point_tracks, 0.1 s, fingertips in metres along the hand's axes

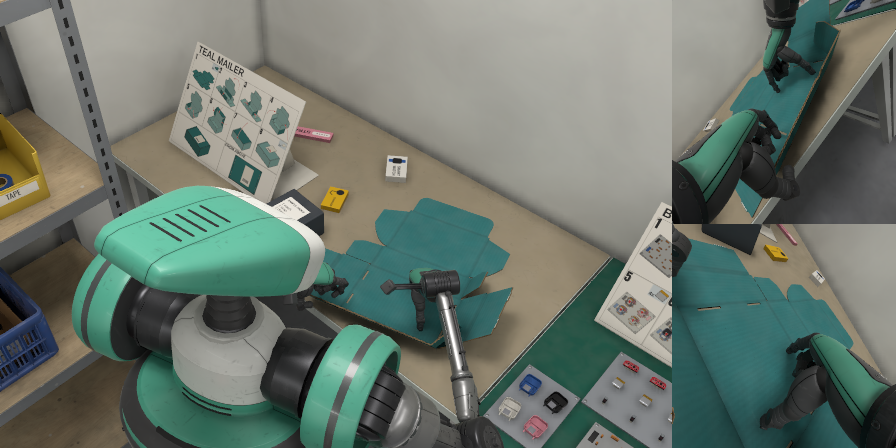R 183 184 1613, -1 71 70, -6 -70 71, 70, tips 15 -12 122, 15 103 124, 6 43 74, -10 40 66, -21 39 60. L -30 174 1578, 9 68 73, -92 34 -21, 28, tips 16 -17 107, 16 -76 107, 6 -43 74, -10 -40 66, -22 -39 60. Base. Camera 1269, 0 -72 -70
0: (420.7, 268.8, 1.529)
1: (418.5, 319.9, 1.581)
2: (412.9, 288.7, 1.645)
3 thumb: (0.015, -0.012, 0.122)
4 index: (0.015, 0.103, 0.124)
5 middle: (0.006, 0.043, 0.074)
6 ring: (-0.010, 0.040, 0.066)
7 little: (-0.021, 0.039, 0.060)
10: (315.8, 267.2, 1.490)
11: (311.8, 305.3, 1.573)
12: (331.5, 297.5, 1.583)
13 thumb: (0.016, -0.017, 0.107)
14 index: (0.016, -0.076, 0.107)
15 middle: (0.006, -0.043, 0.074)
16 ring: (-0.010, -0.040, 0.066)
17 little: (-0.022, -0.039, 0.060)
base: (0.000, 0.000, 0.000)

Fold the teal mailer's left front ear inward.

0: (420.3, 272.8, 1.537)
1: (417.7, 321.3, 1.593)
2: (413.0, 295.4, 1.648)
3 thumb: (0.016, -0.006, 0.124)
4 index: (0.016, 0.090, 0.127)
6 ring: (-0.010, 0.041, 0.066)
7 little: (-0.020, 0.039, 0.060)
10: (322.2, 259.6, 1.513)
11: (318.0, 297.6, 1.596)
12: (337.3, 289.9, 1.606)
13 thumb: (0.016, -0.017, 0.106)
17 little: (-0.021, -0.039, 0.059)
